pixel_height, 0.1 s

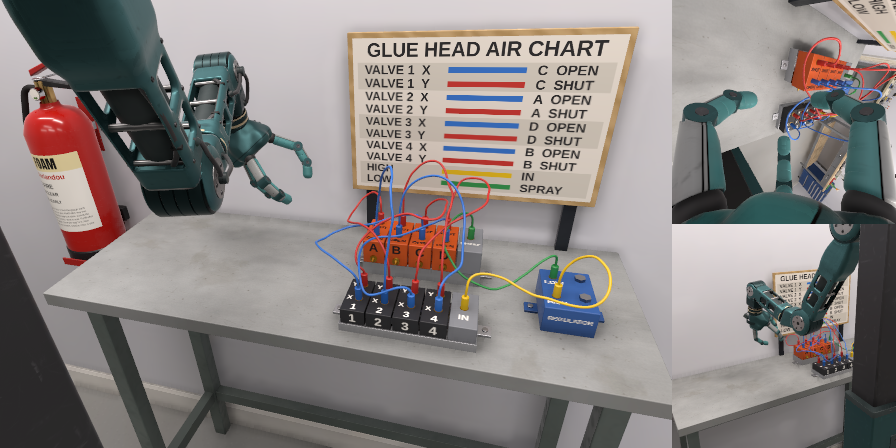R -108 362 802, 61 78 -10, 63 -56 -53, 71, tips 0 -44 151, 38 22 151, -38 22 151. Base. Camera 534, -3 48 87, 100 5 0

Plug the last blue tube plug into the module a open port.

R275190166502503495503t500499501i502501501m499501501 B500500500
